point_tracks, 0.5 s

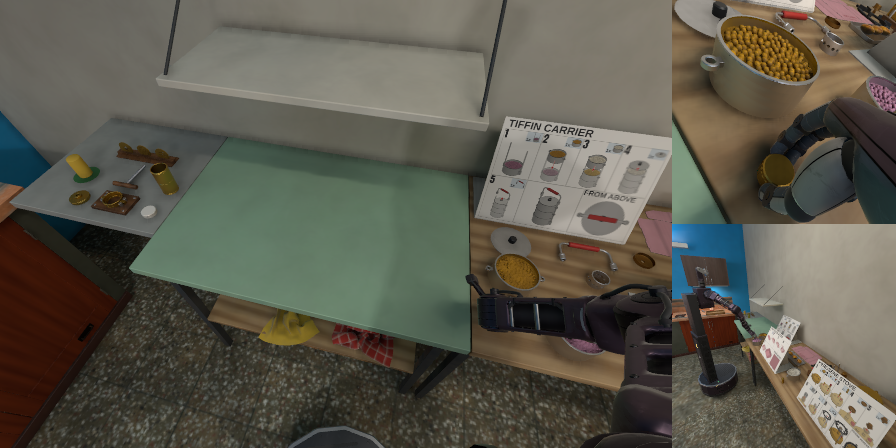R 386 213 779, -6 42 91, 97 -20 16, 23, tips 13 24 104, 20 59 105, 6 59 105, -8 34 49, -18 34 45. Base. Camera 757, 0 -62 -78
0: (518.9, 298.9, 0.670)
1: (482.5, 310.6, 0.775)
2: (497.9, 306.4, 0.782)
3: (0.013, 0.024, 0.104)
4: (0.020, 0.059, 0.105)
5: (0.006, 0.059, 0.105)
6: (-0.008, 0.034, 0.049)
7: (-0.018, 0.034, 0.045)
base: (0.000, 0.000, 0.000)

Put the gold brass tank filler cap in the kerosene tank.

0: (541.5, 289.6, 0.613)
1: (497.1, 298.1, 0.721)
2: (506.9, 294.3, 0.728)
3: (0.014, 0.028, 0.103)
4: (0.019, 0.056, 0.105)
5: (0.005, 0.055, 0.104)
